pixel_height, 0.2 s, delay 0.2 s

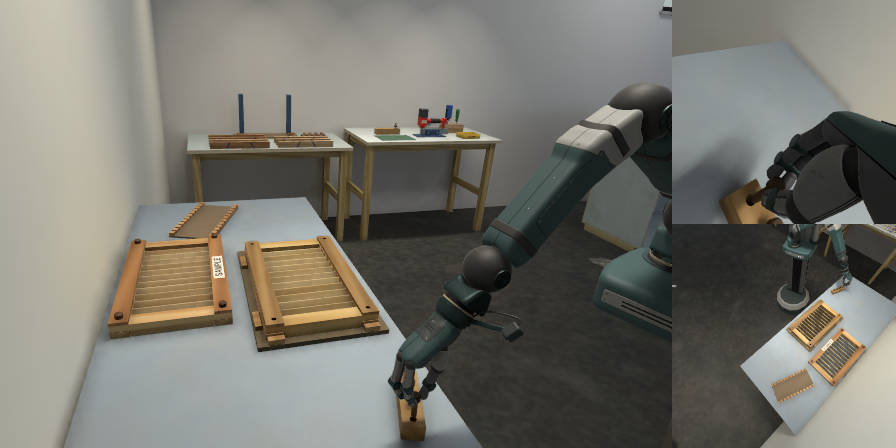R 159 533 586, 0 100 0, -92 0 -38, 9, tips 16 36 124, 24 60 125, 6 60 125. Base. Camera 617, 2 37 93, 100 -5 0

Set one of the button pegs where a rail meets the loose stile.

R407353121500510500491t501516494i499492497m499492496 B500500500
